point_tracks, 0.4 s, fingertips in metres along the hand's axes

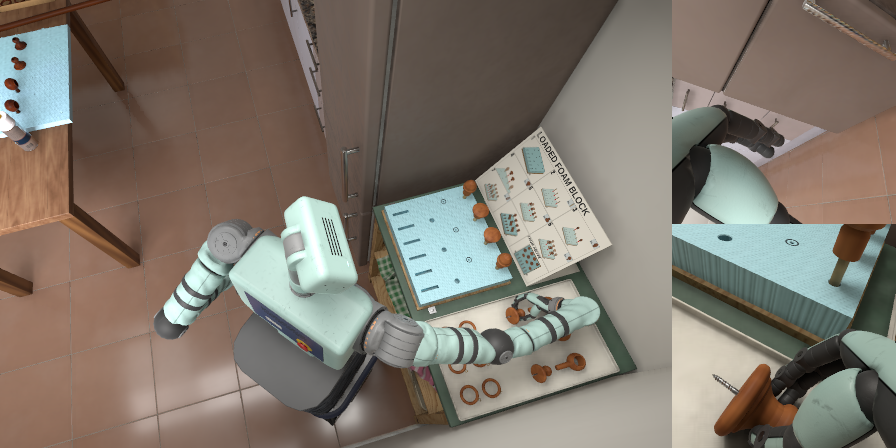R 573 279 1343, -38 64 67, -32 -77 55, 22, tips 13 22 104, 20 57 105, 6 56 105. L -332 137 1627, -11 12 99, -62 77 -16, 81, tips 13 10 103, 18 -89 104, 3 -90 105. Base. Camera 2216, -3 -42 -91
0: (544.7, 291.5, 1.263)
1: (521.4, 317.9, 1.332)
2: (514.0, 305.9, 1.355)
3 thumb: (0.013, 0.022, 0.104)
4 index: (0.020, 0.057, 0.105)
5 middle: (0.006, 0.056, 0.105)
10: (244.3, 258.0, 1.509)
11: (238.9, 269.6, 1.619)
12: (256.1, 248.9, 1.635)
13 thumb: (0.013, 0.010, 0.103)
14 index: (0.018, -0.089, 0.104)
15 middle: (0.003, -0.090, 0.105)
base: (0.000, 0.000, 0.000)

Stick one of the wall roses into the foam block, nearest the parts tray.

0: (546.2, 290.4, 1.252)
1: (521.4, 314.9, 1.325)
2: (516.5, 307.1, 1.341)
3 thumb: (0.014, 0.030, 0.102)
4 index: (0.019, 0.052, 0.104)
5 middle: (0.005, 0.053, 0.104)
